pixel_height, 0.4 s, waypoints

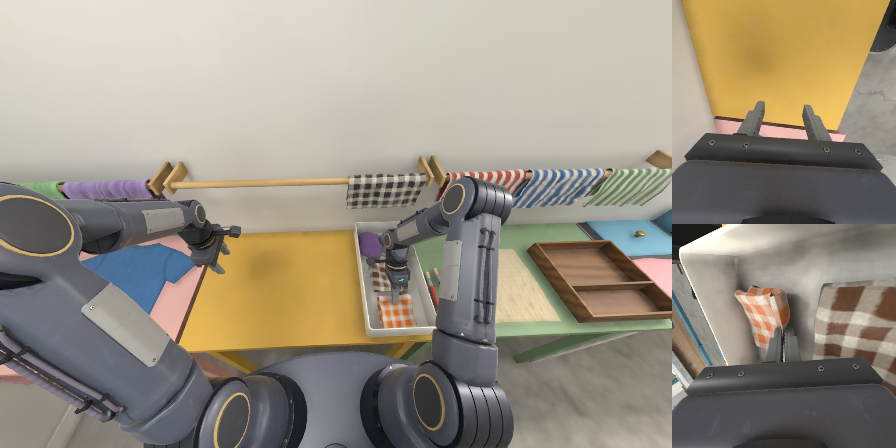R 205 762 320, 3 84 -54, -4 54 84, 3. L -345 590 366, -1 100 9, 4 9 -100, 55. Base. Head -3 49. Camera 802, 0 75 66, 100 0 0

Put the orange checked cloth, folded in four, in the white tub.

R392297030498500500497 L222260212500500500500 B500500500 E499500
